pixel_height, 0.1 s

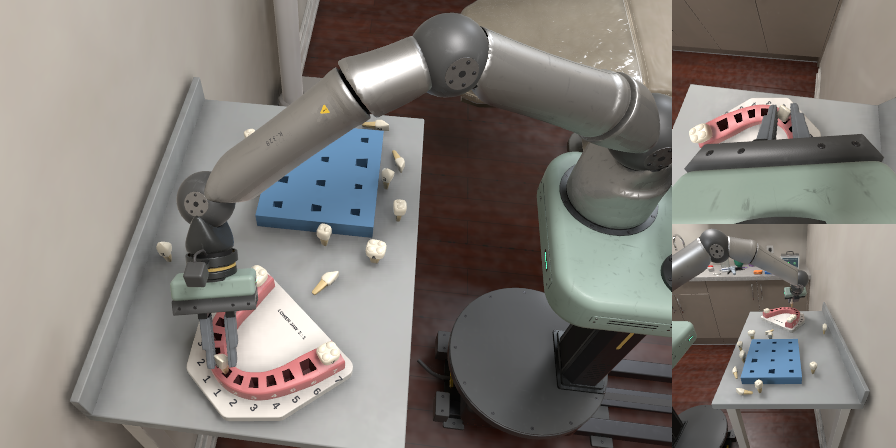R -160 801 331, 6 71 -70, -100 0 -8, 18. Base. Camera 904, 0 82 57, 100 0 0

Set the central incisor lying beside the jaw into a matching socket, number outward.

R222360090501500500496 B500500500
